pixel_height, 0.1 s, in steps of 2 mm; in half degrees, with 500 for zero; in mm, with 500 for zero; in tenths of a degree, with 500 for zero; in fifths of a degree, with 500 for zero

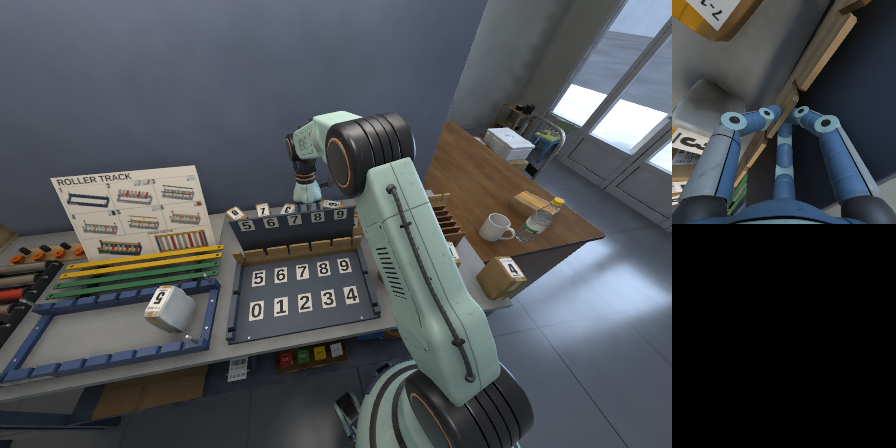R -87 557 523, 3 97 -22, 13 -22 -97, 0, tips 0 -12 146, 5 4 145, -5 4 145. Base. Head -30 47. Camera 1528, 0 74 68, 100 0 0

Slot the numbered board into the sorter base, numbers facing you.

R308209513502499501526t500526483i473483475m527483475 B500500500 E500500
